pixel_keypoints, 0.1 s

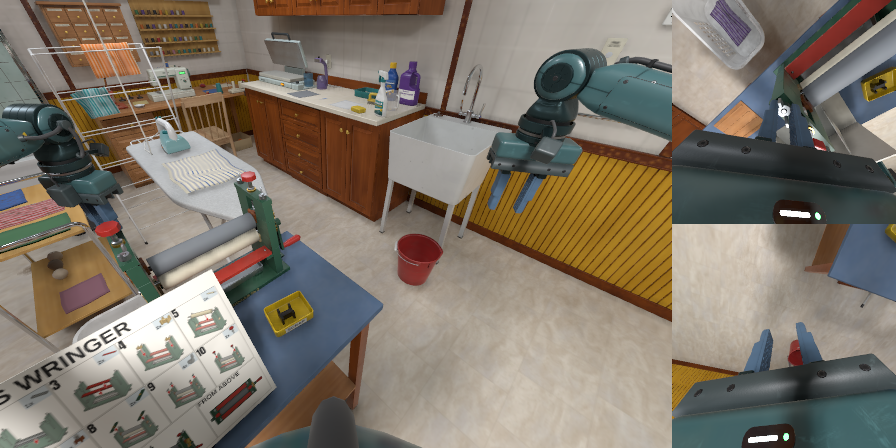R 316 -38 486, -1 79 62, -97 -17 20, 34. L -476 4 550, 0 79 61, 99 9 -12, 16. Base. Camera 623, 0 -79 -62

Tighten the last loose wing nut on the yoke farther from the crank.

R699373500 L240424500279502502270501498 B500500500
